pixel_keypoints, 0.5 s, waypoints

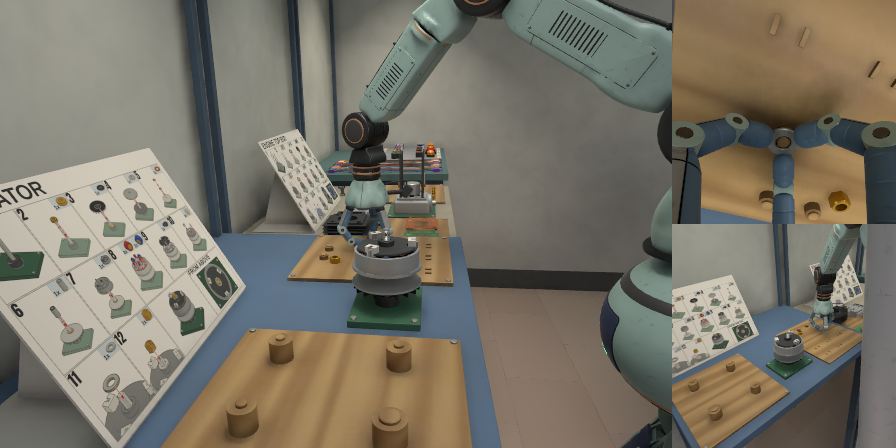R 71 47 1044, 4 96 27, -33 27 -91, 20, tips 0 -19 132, 15 9 132, -16 9 132. Base. Camera 342, -4 -96 -27

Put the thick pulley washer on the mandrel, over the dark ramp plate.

R531431460533511456531517468t500502498i495498497m504498498
